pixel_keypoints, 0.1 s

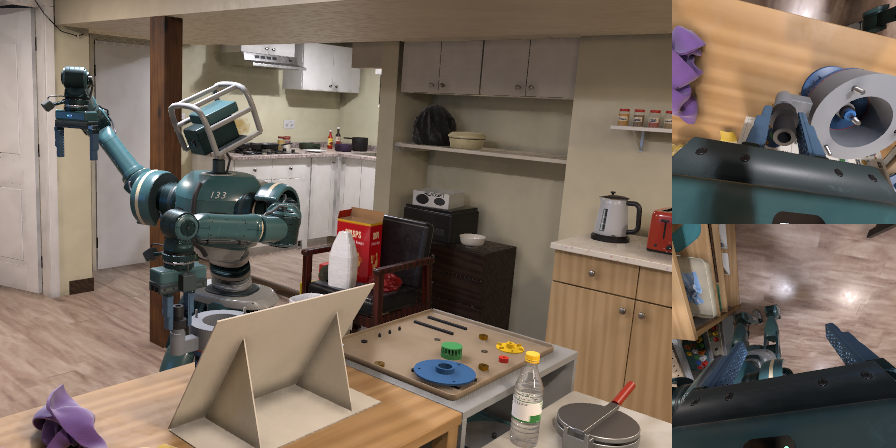R -723 -195 1886, -5 98 18, -91 -12 39, 110. L -335 207 1433, -5 98 18, 72 -9 69, 34. Base. Camera 652, 5 -98 -18

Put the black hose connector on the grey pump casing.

R241330500 L343563501353644492332645509 B500500500
